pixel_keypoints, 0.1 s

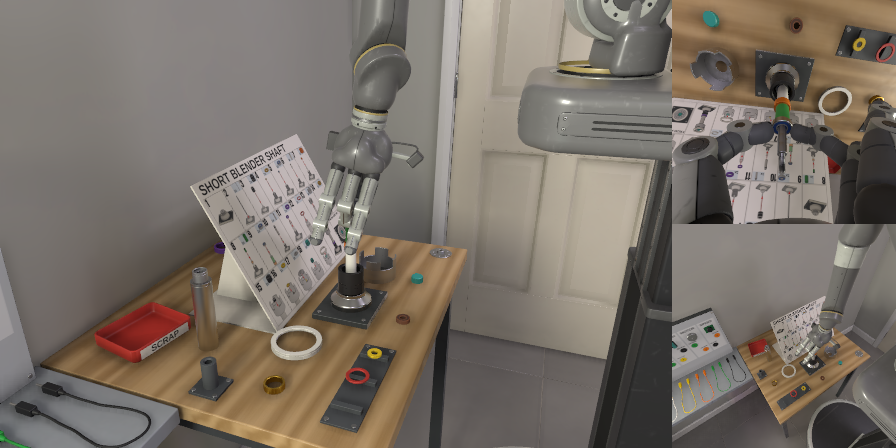R 27 -8 973, -16 90 40, -29 35 -89, 18, tips 0 -24 158, 30 108 170, 0 18 161, -30 104 172. Base. Camera 1326, -1 -93 -38

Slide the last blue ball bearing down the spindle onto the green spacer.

R525399500517486504510499495t500493500i500503498m500508500r500502499 B500500500
